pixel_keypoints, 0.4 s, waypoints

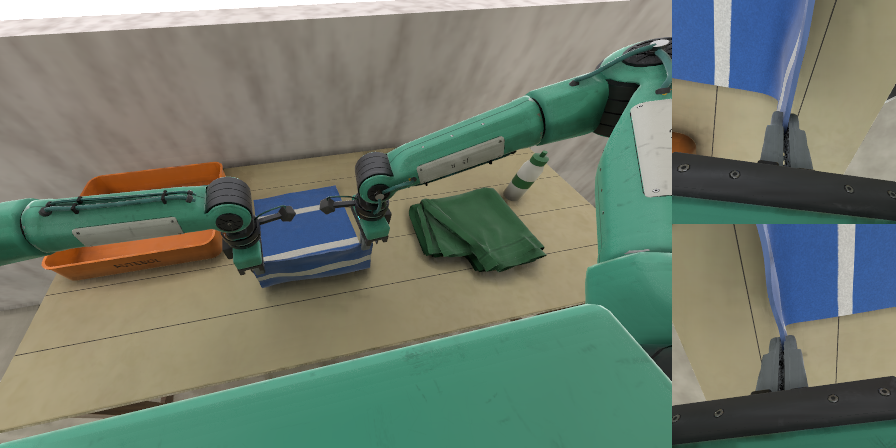R 71 48 628, 0 64 77, -27 -74 61, 3. L -176 100 587, 1 63 77, 27 74 -61, 3. Base. Head -12 52. Camera 658, 0 -61 -79

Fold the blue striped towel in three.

R522449580522510554520504548 L406483586422543556422536551 B500501500
